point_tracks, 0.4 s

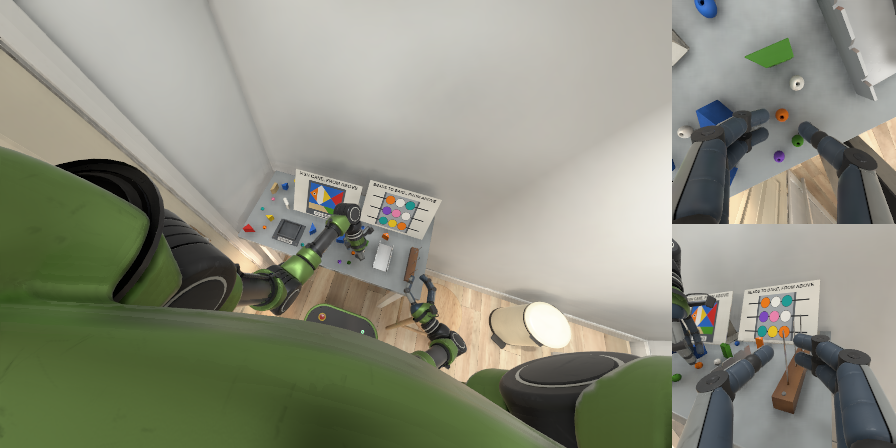R 311 210 851, -2 -91 41, 100 -2 2, 21, tips 0 -20 145, 12 19 146, -12 19 146. L 77 115 959, 0 44 90, 52 77 -38, 32, tips 0 25 146, 12 -24 147, -12 -24 147. Base. Camera 957, 0 -44 -90
0: (422.9, 312.3, 0.801)
1: (411.5, 278.5, 0.851)
2: (422.4, 278.2, 0.851)
3: (0.000, -0.020, 0.145)
4: (0.012, 0.019, 0.146)
5: (-0.012, 0.019, 0.146)
10: (355.1, 239.5, 0.851)
11: (356.2, 254.9, 0.949)
12: (349.6, 245.1, 0.969)
13: (0.000, 0.025, 0.146)
14: (0.012, -0.024, 0.147)
15: (-0.012, -0.024, 0.147)
base: (0.000, 0.000, 0.000)

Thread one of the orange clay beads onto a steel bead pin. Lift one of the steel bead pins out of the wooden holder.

0: (422.4, 310.0, 0.804)
1: (411.1, 276.4, 0.853)
2: (421.9, 276.2, 0.854)
3: (0.000, -0.020, 0.146)
10: (355.0, 239.6, 0.851)
11: (356.2, 255.0, 0.949)
12: (349.6, 245.2, 0.969)
13: (0.000, 0.024, 0.145)
14: (0.012, -0.024, 0.146)
15: (-0.012, -0.024, 0.146)
